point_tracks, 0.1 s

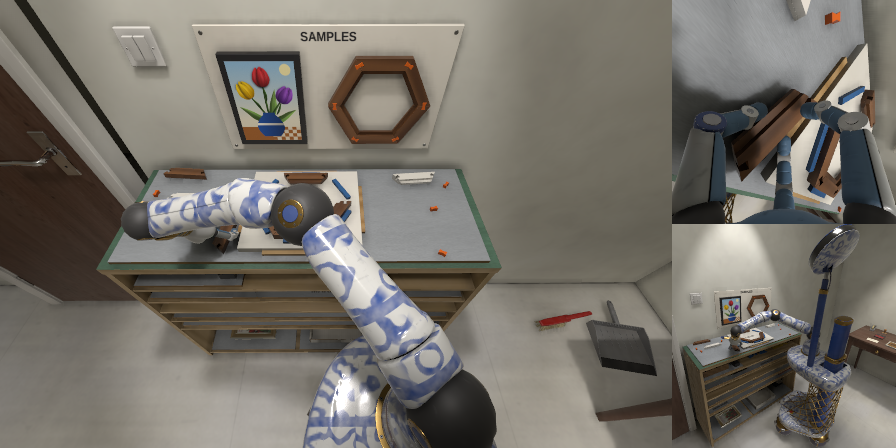R -307 4 792, 22 4 98, 86 -48 -17, 45, tips 0 -30 146, 26 15 146, -27 16 146. Base. Head 0 52. Camera 662, 0 -62 -78
0: (192.4, 222.8, 0.675)
1: (213.7, 230.0, 0.798)
2: (232.4, 218.6, 0.787)
3: (0.000, -0.030, 0.146)
4: (0.026, 0.015, 0.146)
5: (-0.027, 0.016, 0.146)
base: (0.000, 0.000, 0.000)
head: (-0.001, 0.900)

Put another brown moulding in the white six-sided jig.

0: (192.4, 222.7, 0.675)
1: (214.0, 229.8, 0.797)
2: (232.0, 218.8, 0.787)
3: (0.000, -0.031, 0.146)
4: (0.023, 0.013, 0.146)
5: (-0.028, 0.016, 0.146)
head: (-0.003, 0.900)
